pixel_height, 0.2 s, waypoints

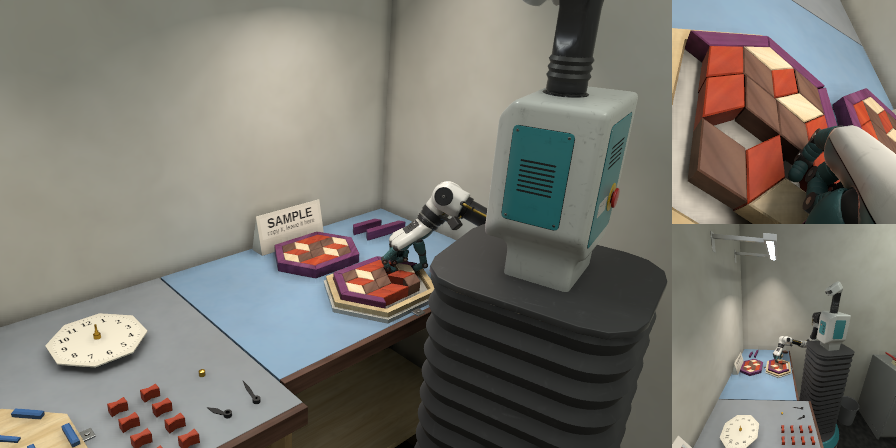R 187 705 1337, 0 100 1, -98 0 -19, 29, tips 16 16 107, 16 76 108, 7 44 66, -10 42 57, -22 40 52. Base. Camera 730, 1 39 92, 100 -2 0

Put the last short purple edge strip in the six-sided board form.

R403271025500501500499t501501499i500501499m500499507r500499503l501499504 B500500500
